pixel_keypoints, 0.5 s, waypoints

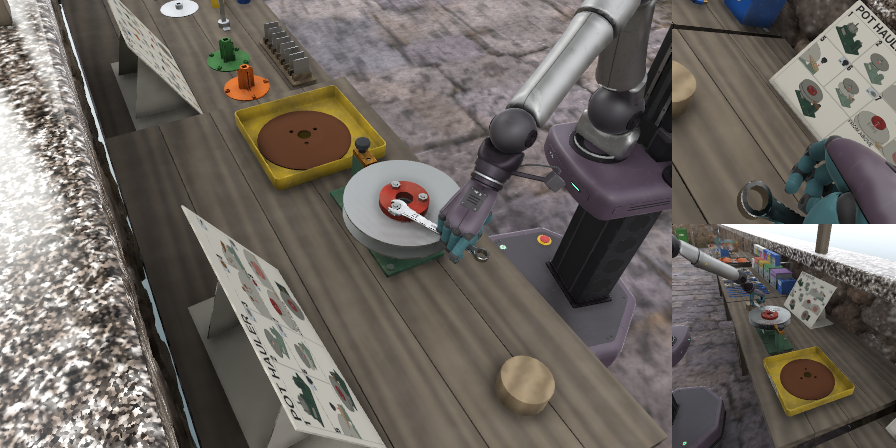R 236 54 1011, -2 70 72, -64 54 -55, 15, tips 17 25 107, 17 68 108, 7 44 74, -10 40 66, -21 39 60. Base. Camera 1674, 1 -68 -73

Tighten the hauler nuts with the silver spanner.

R630486480621550479610561485t500502499i500500500m500500499r500500500l500500499 B500500500
